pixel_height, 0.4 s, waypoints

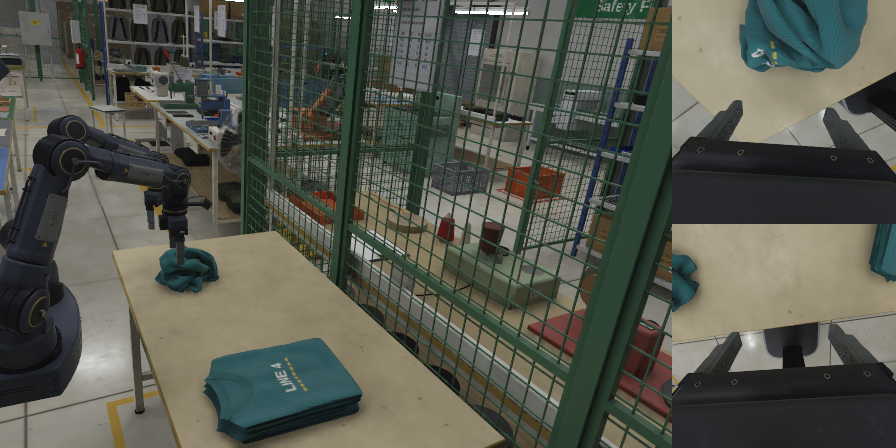R -411 633 1356, 0 100 0, 43 0 -90, 110. L -598 705 1769, 0 100 -1, -15 -1 -99, 102. Base. Camera 904, 3 35 94, 100 -8 0

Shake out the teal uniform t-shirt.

R176251271 L171224161501534500500
